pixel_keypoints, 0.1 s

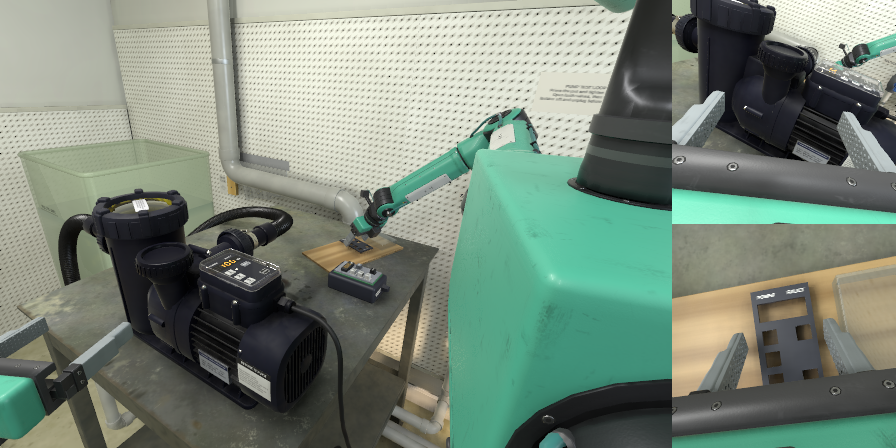R 70 54 1164, -39 58 72, 78 -21 59, 74. L -315 131 406, 14 -31 94, 99 1 -15, 110. Base. Camera 534, 5 -92 -39

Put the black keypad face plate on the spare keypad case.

R535494502509527502529518502 L133784501290664500197655500 B500500500
